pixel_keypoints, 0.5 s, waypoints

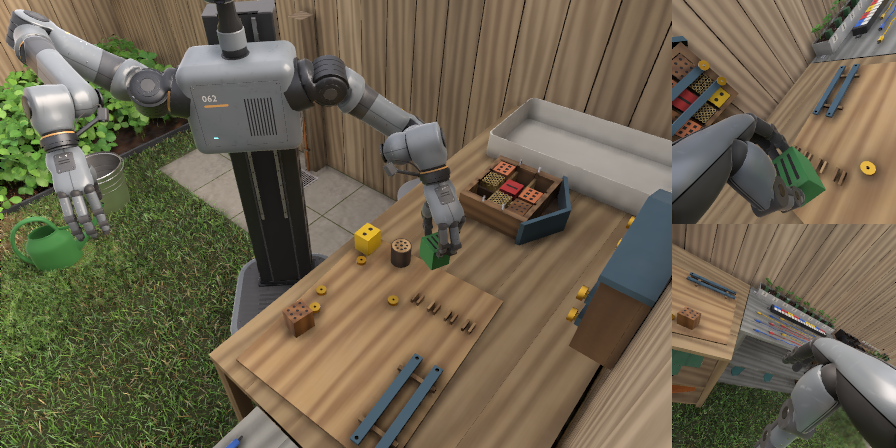R -484 -25 974, 6 73 68, 37 62 -69, 96, tips 17 -13 122, 29 106 123, 6 107 125, -18 107 121. L 223 38 1063, 4 73 68, -38 -62 69, 47, tips 18 -14 124, 26 -78 125, 6 -78 124, -14 -43 56. Base. Camera 946, -5 -73 -68

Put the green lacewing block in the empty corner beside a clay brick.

R237409500t500500500 L650422559630477543652488566t504460488i498521496m500520494r500500500 B500500500
